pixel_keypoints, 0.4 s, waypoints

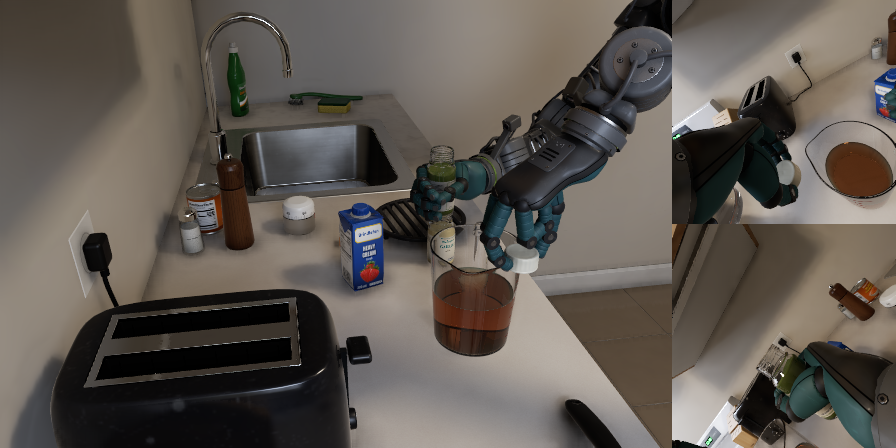R 142 -35 828, -23 45 -86, -97 -7 23, 0, tips 16 41 122, 21 49 123, 5 46 122, -12 44 120. L 210 32 665, 4 89 46, 94 -19 28, 32, tips 15 -22 124, 24 -68 125, 7 -70 125, -10 -43 56. Camera 525, -5 -89 -45

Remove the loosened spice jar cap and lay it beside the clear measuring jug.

R605415500606462500591461500t505521492i497479488m500498499r501499499 L689514552691640543664649554t501486497i499508498m500507498r500500500
